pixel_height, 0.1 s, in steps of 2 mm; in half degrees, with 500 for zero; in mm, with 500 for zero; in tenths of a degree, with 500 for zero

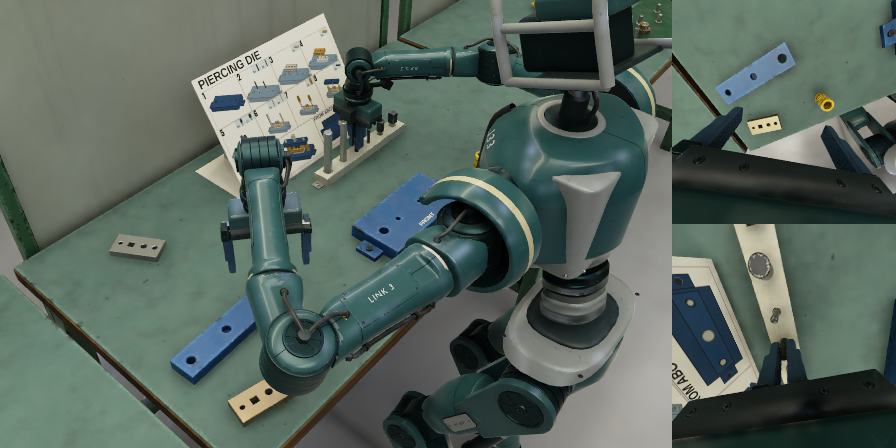R 51 966 1333, 0 100 0, 75 0 -66, 9. L -109 802 778, 0 100 0, 99 0 17, 110. Base. Camera 1834, 0 68 73, 100 0 0

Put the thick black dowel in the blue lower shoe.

R355140435500500500491 L268259516 B500500500
